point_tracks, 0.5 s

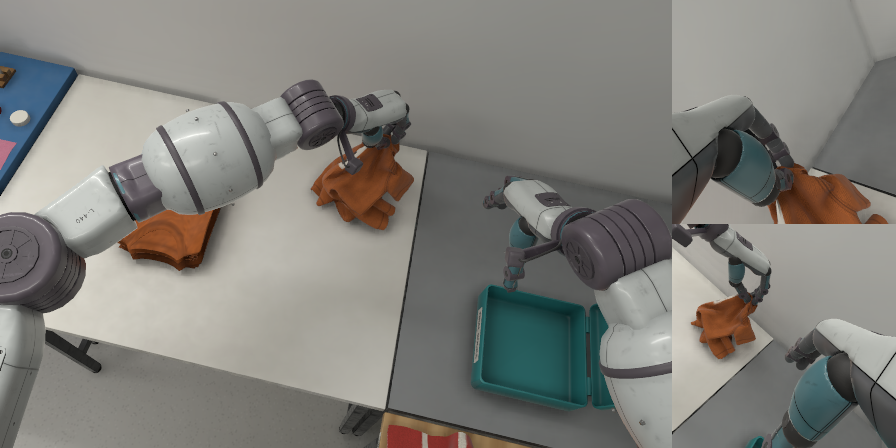R 265 25 801, -7 47 88, -3 -88 47, 119, tips 21 -14 152, 30 130 154, 6 130 155. L 100 -166 991, 18 28 94, -76 65 -5, 0, tips 22 -53 150, 30 -72 154, 6 -69 153. Base. Camera 986, 7 -47 -88
0: (533.3, 200.1, 0.696)
1: (510.2, 279.5, 0.768)
2: (494.1, 201.1, 0.834)
3: (0.021, -0.014, 0.152)
4: (0.030, 0.130, 0.154)
5: (0.006, 0.130, 0.155)
10: (380.1, 108.2, 0.878)
11: (382.0, 141.7, 0.991)
12: (389.7, 135.2, 0.992)
13: (0.022, -0.053, 0.150)
14: (0.030, -0.072, 0.154)
15: (0.006, -0.069, 0.153)
base: (0.000, 0.000, 0.000)

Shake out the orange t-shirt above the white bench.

0: (533.0, 200.1, 0.696)
1: (510.1, 279.6, 0.769)
2: (493.9, 201.2, 0.835)
10: (366.0, 91.0, 0.784)
11: (373.8, 125.4, 0.898)
12: (381.7, 117.0, 0.898)
13: (0.024, -0.070, 0.143)
14: (0.029, -0.057, 0.148)
15: (0.006, -0.065, 0.150)
